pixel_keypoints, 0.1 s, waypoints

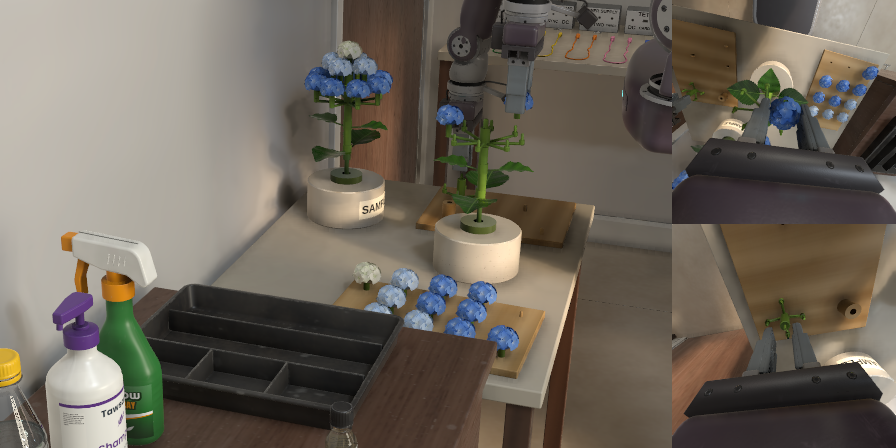R 236 -117 2041, -1 93 37, -30 35 -89, 26. L 274 -185 1649, -3 93 37, -31 34 -89, 39. Base. Camera 1446, 2 -93 -37

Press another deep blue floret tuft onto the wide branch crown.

R629312500627400500622411500 L690190507680313510686302504 B500500500
